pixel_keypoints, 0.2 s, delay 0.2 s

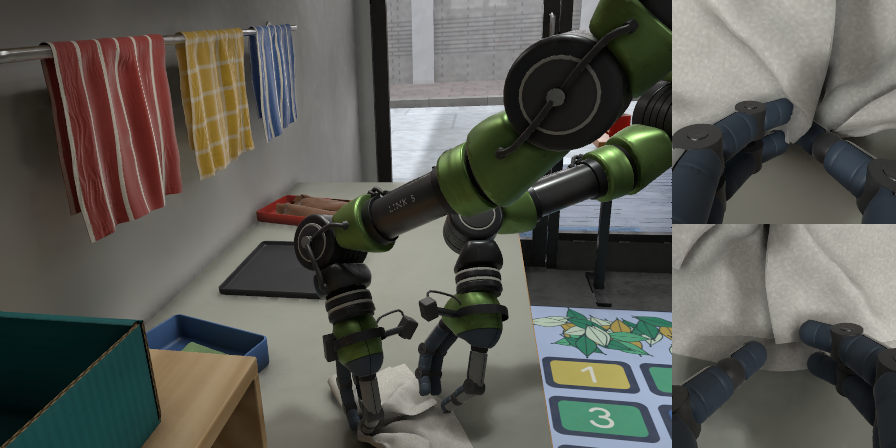R 142 229 794, -34 92 19, -42 -33 85, 22, tips 0 -20 146, 12 18 147, -12 22 147. L 36 255 771, 9 93 35, 32 30 -90, 0, tips 0 13 146, 12 -2 147, -12 -3 147. Base. Camera 515, -6 -94 -33

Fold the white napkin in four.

R637628498621774473584721520t500478500i500523500m500519499 L519669500529793500523780500t500477488i500517490m500519489 B500500500
